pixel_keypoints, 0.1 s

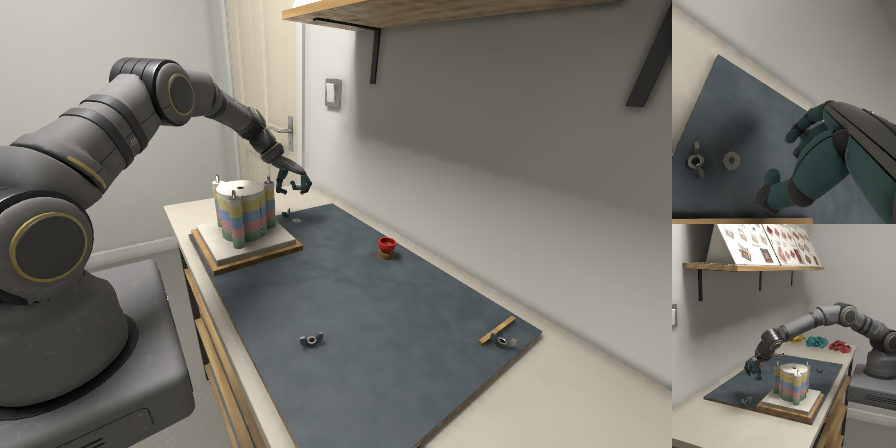R -119 -81 844, -5 92 39, 99 -1 14, 22, tips 14 15 91, 14 63 92, 6 37 62. Base. Camera 409, 5 -89 -45

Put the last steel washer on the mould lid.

R460419544453479541468478542t500500500i500500500m500500500 B500500500
